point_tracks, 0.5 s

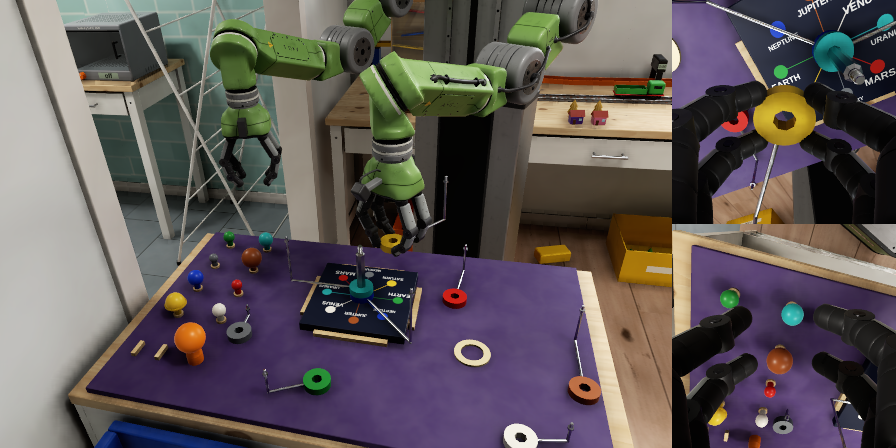R -165 -98 1057, 5 85 52, 100 -5 -2, 39, tips 19 -28 147, 18 27 147, -18 28 147, -18 -28 147. L 94 25 853, 7 85 52, -74 -31 60, 23, tips 19 20 145, 18 -19 146, -18 -19 145, -18 19 146. Base. Camera 1408, -6 -85 -52
0: (244.7, 117.8, 0.994)
1: (238.7, 175.4, 1.057)
2: (267.7, 173.9, 1.056)
3: (0.019, -0.028, 0.147)
4: (0.018, 0.027, 0.147)
5: (-0.018, 0.028, 0.147)
6: (-0.018, -0.028, 0.147)
10: (391.6, 172.2, 0.791)
11: (382.0, 234.3, 0.866)
12: (403.0, 242.9, 0.840)
13: (0.019, 0.020, 0.145)
14: (0.018, -0.019, 0.146)
15: (-0.018, -0.019, 0.145)
16: (-0.018, 0.019, 0.146)
base: (0.000, 0.000, 0.000)

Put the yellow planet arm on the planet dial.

0: (244.4, 117.9, 0.995)
1: (238.6, 175.5, 1.057)
2: (267.5, 174.0, 1.056)
6: (-0.018, -0.027, 0.147)
10: (355.2, 163.9, 0.805)
11: (352.1, 226.7, 0.876)
12: (363.8, 232.8, 0.858)
13: (0.018, 0.016, 0.144)
14: (0.018, -0.012, 0.143)
15: (-0.018, -0.013, 0.143)
16: (-0.018, 0.011, 0.143)
